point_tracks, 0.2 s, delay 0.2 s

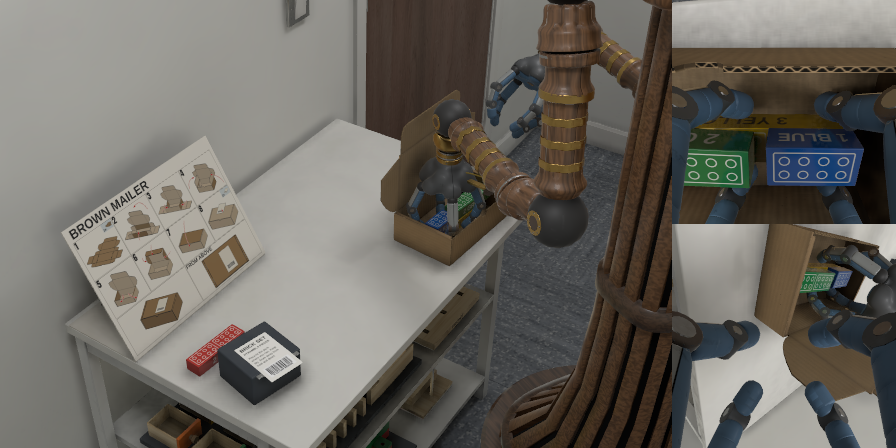R 408 -245 2447, -55 83 0, -74 -49 -46, 65, tips 0 -42 179, 42 0 179, 0 42 179, -42 0 179. L 251 0 2345, 1 80 60, 10 60 -80, 78, tips 0 49 179, 48 0 179, 0 -49 179, -49 0 179. Base. Camera 1445, -1 -80 -60
0: (532.5, 79.5, 2.448)
1: (516.4, 130.4, 2.467)
2: (493.2, 111.4, 2.428)
3: (0.000, -0.042, 0.179)
4: (0.042, 0.000, 0.179)
5: (0.000, 0.042, 0.179)
6: (-0.042, 0.000, 0.179)
10: (446.8, 179.9, 2.273)
11: (447.9, 235.8, 2.306)
12: (440.1, 210.3, 2.384)
13: (0.000, 0.049, 0.179)
14: (0.048, 0.000, 0.179)
15: (0.000, -0.049, 0.179)
16: (-0.049, 0.000, 0.179)
base: (0.000, 0.000, 0.000)

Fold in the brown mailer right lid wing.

0: (517.6, 81.8, 2.498)
1: (498.8, 128.6, 2.481)
2: (477.7, 103.5, 2.454)
5: (0.000, 0.043, 0.179)
10: (446.5, 185.4, 2.281)
11: (447.6, 241.0, 2.314)
12: (439.8, 215.4, 2.392)
13: (0.000, 0.048, 0.179)
14: (0.049, 0.000, 0.179)
15: (0.001, -0.049, 0.179)
16: (-0.048, 0.000, 0.179)
